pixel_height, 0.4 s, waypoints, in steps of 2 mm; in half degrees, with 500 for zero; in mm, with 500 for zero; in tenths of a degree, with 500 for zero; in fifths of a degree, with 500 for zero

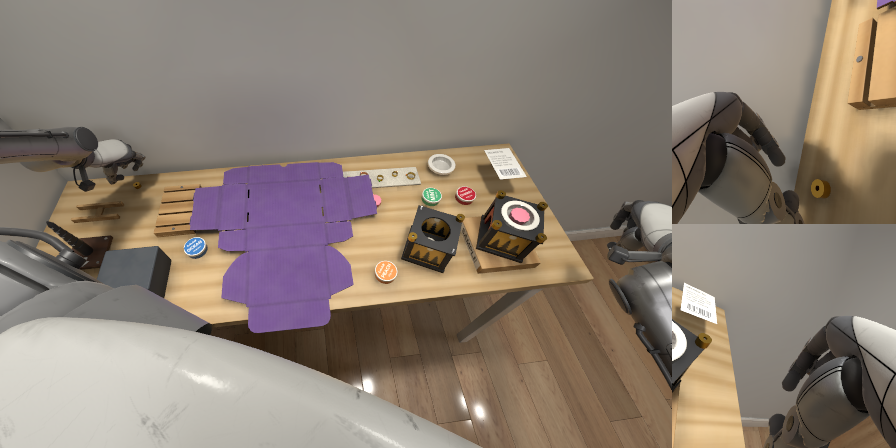R 538 516 316, 17 95 26, 38 -31 87, 14, tips 16 29 122, 18 72 124, 7 47 80, -11 43 71. L -586 652 608, -28 94 21, -59 0 -81, 15, tips 16 -29 122, 18 -73 124, 7 -47 80, -11 -44 71. Base. Head 24 56. Camera 1510, 0 83 56, 100 0 0

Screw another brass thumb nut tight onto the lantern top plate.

R612236497500500500499t500500500i500500500m500500500r500500500 L136184404500500500501t500500500m500500500r500500500 B500500500 E499500
